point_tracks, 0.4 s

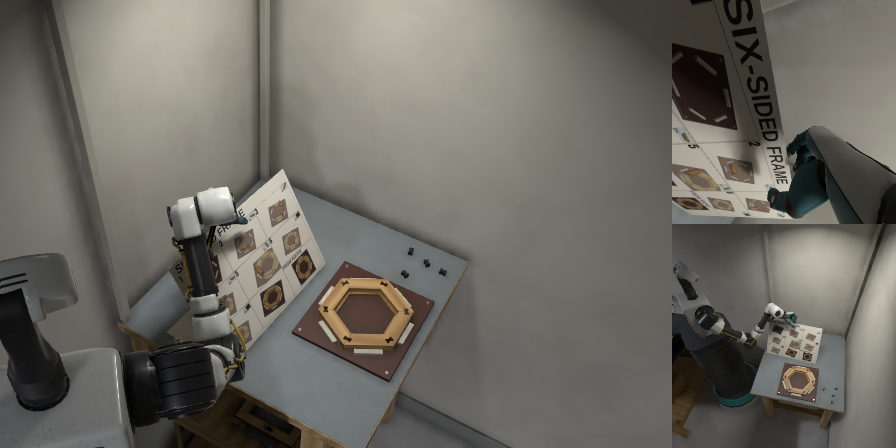R -243 -12 1607, 47 14 87, -85 -18 49, 28, tips 15 17 124, 15 77 125, 6 43 73, -10 41 64, -22 39 58. Base. Camera 1390, 7 -71 -70
0: (199.2, 209.7, 1.502)
1: (239.9, 219.8, 1.595)
2: (223.9, 216.1, 1.618)
3: (0.015, 0.017, 0.124)
4: (0.015, 0.077, 0.125)
5: (0.006, 0.043, 0.073)
6: (-0.010, 0.041, 0.064)
7: (-0.022, 0.039, 0.058)
base: (0.000, 0.000, 0.000)

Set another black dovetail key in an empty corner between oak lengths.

0: (194.8, 199.4, 1.487)
1: (236.1, 210.1, 1.581)
2: (220.1, 206.5, 1.604)
5: (0.006, 0.043, 0.074)
6: (-0.010, 0.041, 0.066)
7: (-0.021, 0.039, 0.059)
